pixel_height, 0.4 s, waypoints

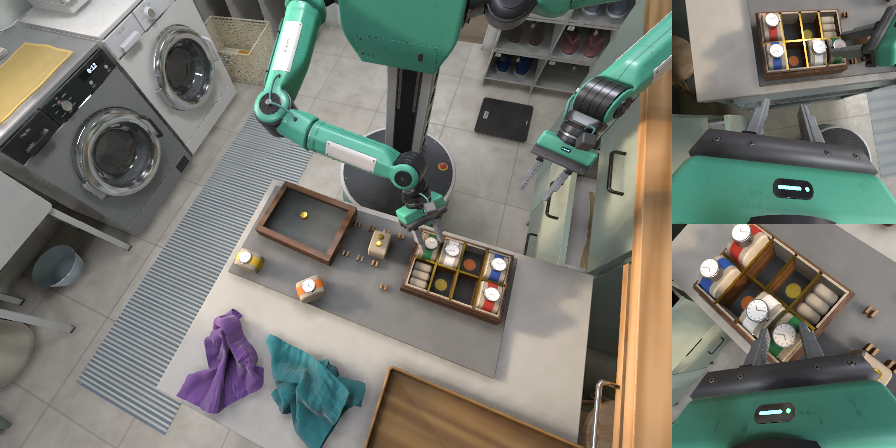R 155 799 327, 29 79 -54, -89 1 -47, 44. L 385 688 400, -36 82 -45, -78 0 63, 43. Camera 884, -10 89 44, 99 12 0

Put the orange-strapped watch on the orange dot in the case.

R430240090500500500500 L535189197
